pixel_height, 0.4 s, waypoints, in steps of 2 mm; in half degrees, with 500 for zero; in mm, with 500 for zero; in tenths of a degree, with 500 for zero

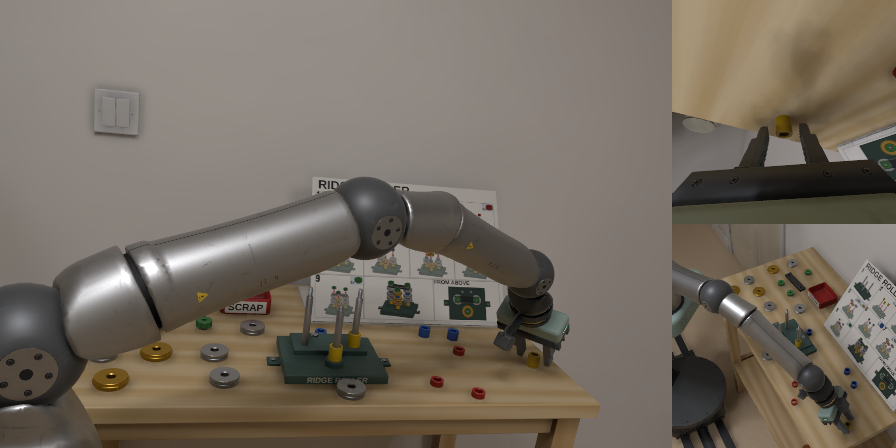R 420 452 974, 36 82 45, -78 0 63, 40. Base. Camera 1319, 3 25 97, 99 -12 0

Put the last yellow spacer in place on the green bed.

R533355431500499500500
